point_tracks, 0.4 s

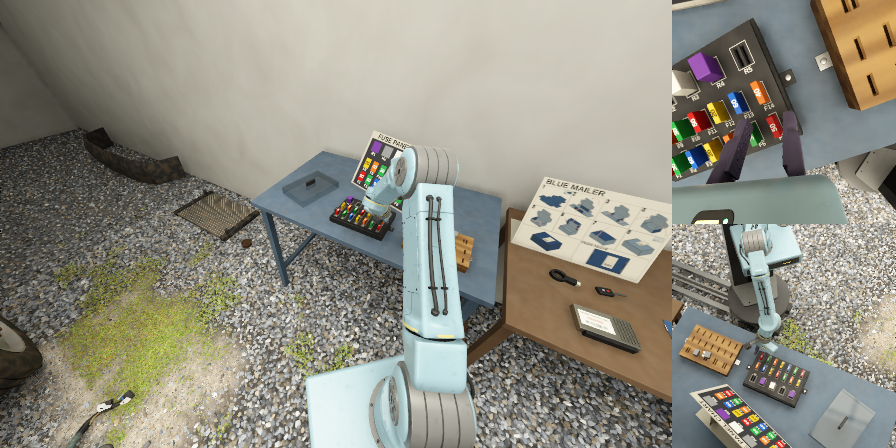R 206 -14 932, 35 37 86, 73 47 -50, 37. Base. Head -12 43. Camera 713, 0 -73 -68
0: (379.3, 207.3, 0.829)
1: (378.9, 216.6, 0.946)
2: (390.4, 222.9, 0.918)
base: (0.000, 0.000, 0.000)
head: (-0.201, 0.749)

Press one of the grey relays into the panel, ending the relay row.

0: (385.8, 200.9, 0.841)
1: (388.9, 215.7, 0.947)
2: (395.5, 224.4, 0.907)
head: (-0.198, 0.749)
